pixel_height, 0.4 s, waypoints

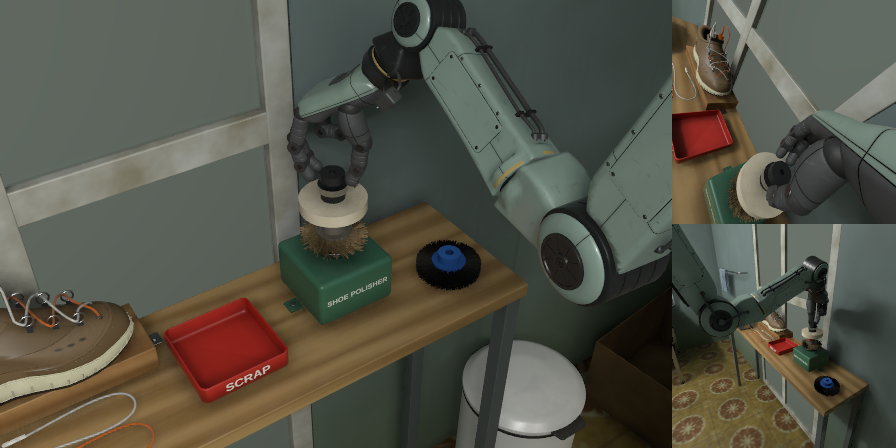R -17 605 910, 0 100 -1, -91 0 42, 42, tips 20 25 149, 31 87 150, 8 86 150, -13 49 79. Camera 827, -1 61 79, 100 2 0

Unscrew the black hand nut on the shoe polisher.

R330169222501565500499t500500500i500500500m500499500r500500500
